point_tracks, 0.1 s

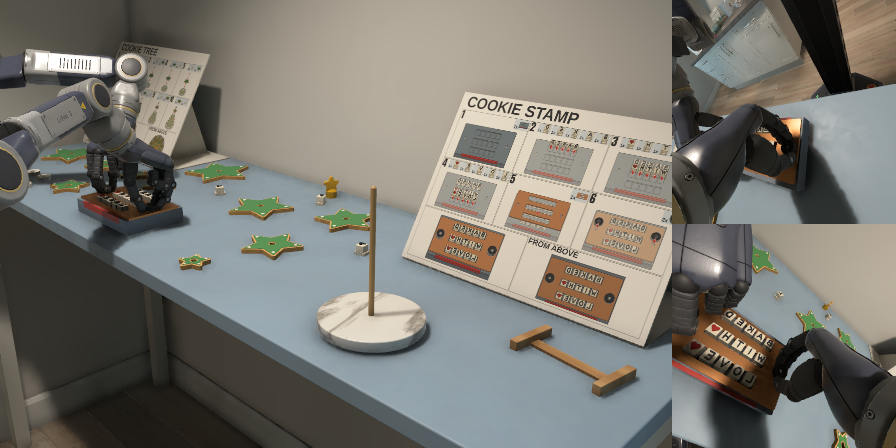R -350 -40 1348, -1 94 35, 69 -25 68, 19, tips 13 29 124, 24 62 125, 6 63 125, -10 43 56, -22 42 51. L -462 -79 1454, 1 94 34, 24 -33 91, 19, tips 16 -29 124, 23 -63 126, 7 -63 125, -10 -43 56, -22 -42 51. Base. Camera 473, 0 -94 -34
0: (143.4, 139.3, 1.306)
1: (139.6, 204.0, 1.335)
2: (157.4, 199.4, 1.362)
3: (0.013, 0.029, 0.124)
4: (0.024, 0.062, 0.125)
5: (0.006, 0.063, 0.125)
6: (-0.010, 0.043, 0.056)
7: (-0.022, 0.042, 0.051)
10: (99.9, 125.4, 1.414)
11: (111.8, 181.3, 1.472)
12: (101.7, 186.6, 1.436)
13: (0.016, -0.029, 0.124)
14: (0.023, -0.063, 0.126)
15: (0.007, -0.063, 0.125)
16: (-0.010, -0.043, 0.056)
17: (-0.022, -0.042, 0.051)
base: (0.000, 0.000, 0.000)

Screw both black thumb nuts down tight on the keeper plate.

0: (143.1, 138.8, 1.307)
1: (142.6, 202.3, 1.344)
2: (155.0, 200.4, 1.354)
3: (0.016, 0.039, 0.121)
4: (0.023, 0.059, 0.123)
5: (0.006, 0.057, 0.123)
6: (-0.010, 0.043, 0.055)
7: (-0.021, 0.042, 0.051)
10: (100.5, 125.9, 1.413)
11: (111.8, 182.8, 1.464)
12: (102.7, 185.8, 1.445)
13: (0.014, -0.040, 0.121)
14: (0.023, -0.058, 0.124)
15: (0.007, -0.060, 0.123)
16: (-0.010, -0.044, 0.055)
